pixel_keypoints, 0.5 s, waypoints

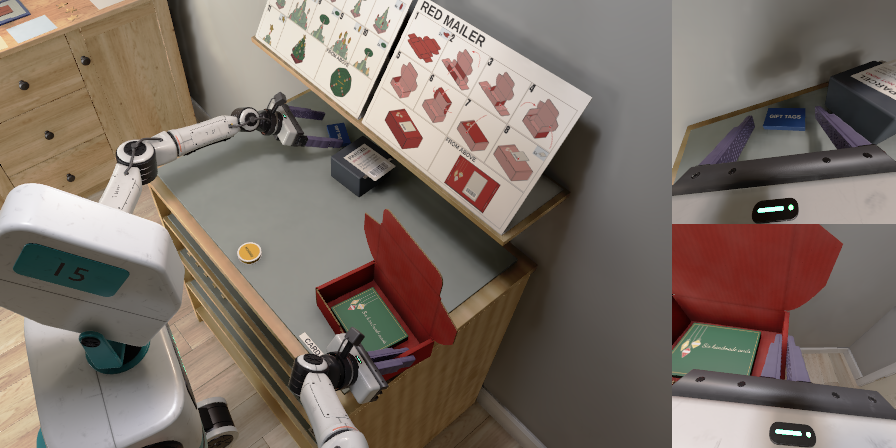R 141 272 1225, 73 3 68, 49 68 -55, 9. L -21 -265 1681, 82 0 58, 41 71 -58, 114. Base. Camera 1190, -1 -63 -78

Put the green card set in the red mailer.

R527709500565691499570704501 L465355514511384513491338515 B500500500
